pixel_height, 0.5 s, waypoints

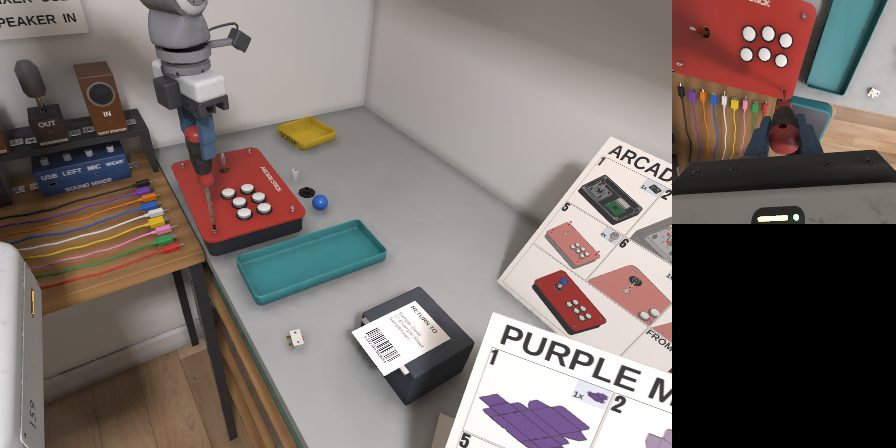R -192 330 578, 0 100 1, 75 0 -66, 31. Base. Camera 554, 4 63 77, 100 -6 0

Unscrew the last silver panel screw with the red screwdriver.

R199142230500515500491 B500500500
